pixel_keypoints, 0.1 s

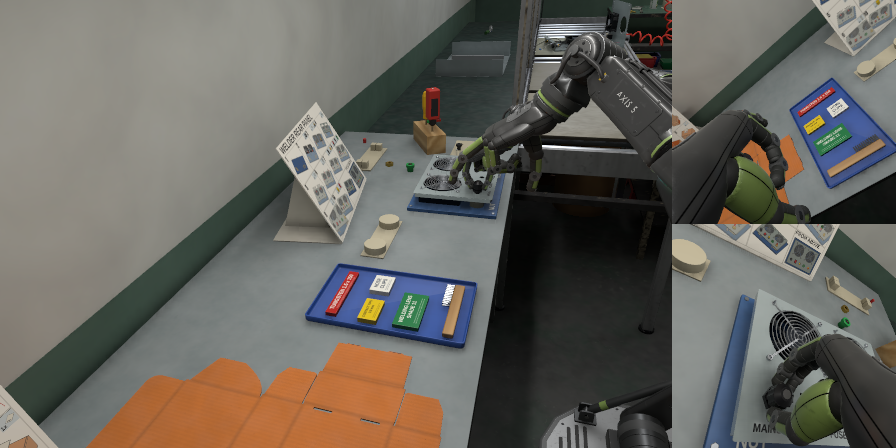R 399 -110 1456, 7 89 45, -77 -24 60, 20, tips 14 28 124, 24 63 125, 6 63 125, -10 43 56, -22 42 51. L 280 -70 858, 8 88 47, 93 10 -34, 61, tips 14 -6 125, 19 -31 88, 4 -132 119, -9 -33 68, -19 -34 62. Base. Camera 690, -7 -88 -47

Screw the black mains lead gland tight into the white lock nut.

R642379500643442502638438500t502514496i499493498m501493498r500500500l500500500 L672330499695439498640433500t500500500i500500500r500500499l501500501 B500500500
